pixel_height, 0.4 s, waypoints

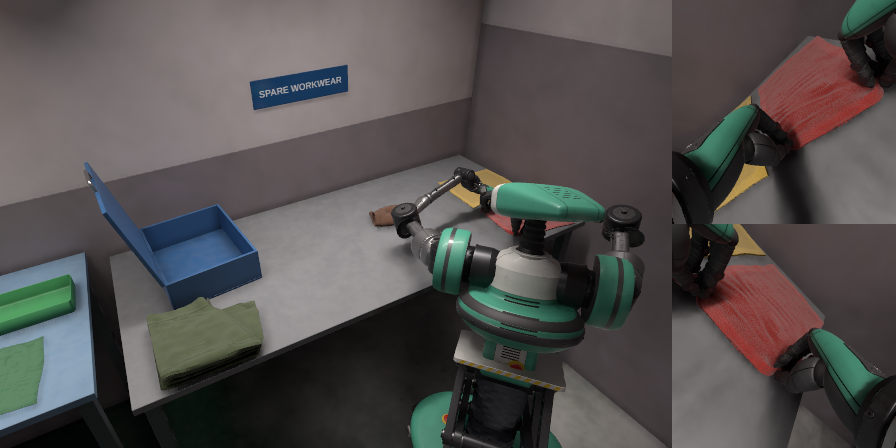R 661 986 1406, 4 100 3, 79 -5 61, 0, tips 16 39 124, 22 53 126, 4 53 125, -13 47 122, -27 48 109. L 585 976 1557, 9 99 4, -94 10 -34, 0, tips 14 -45 123, 21 -50 125, 5 -50 125, -12 -47 122, -28 -49 110. Base. Camera 1003, -2 55 84, 100 4 0

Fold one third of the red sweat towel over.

R519224046500500498500t504533484i497480491m500492496r500501500l500500500 L488203053500501500500t506472485i499518491m500509495r500500500l500500500 B500500500
